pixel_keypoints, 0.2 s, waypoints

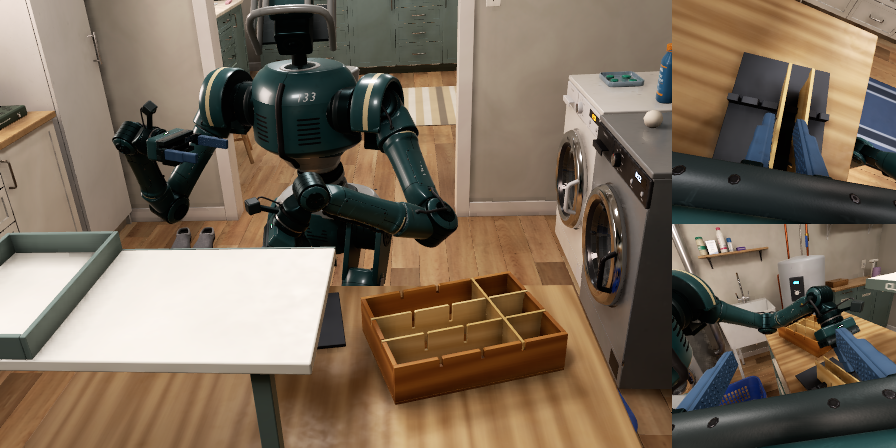R -278 -159 1392, 92 18 -34, -38 35 -85, 110. L -165 98 1279, -57 76 32, -7 -43 90, 22. Base. Camera 1632, -7 -89 -44

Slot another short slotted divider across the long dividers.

L450504500417563500416579500
